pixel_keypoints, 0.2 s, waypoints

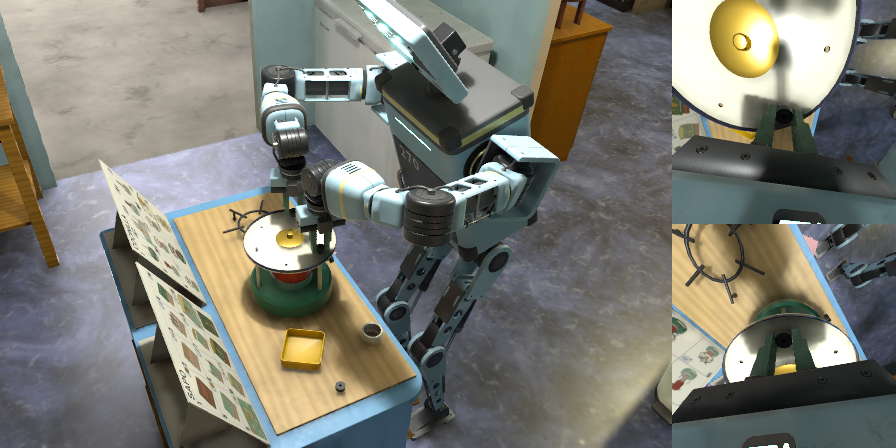R -112 -37 1656, -3 77 64, 100 -1 5, 23. L -39 55 1550, -2 77 64, 95 -17 24, 22. Base. Camera 1247, 2 -77 -64

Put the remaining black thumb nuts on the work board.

R456420499453476500461475499 L484474499487529497479531501 B500500500
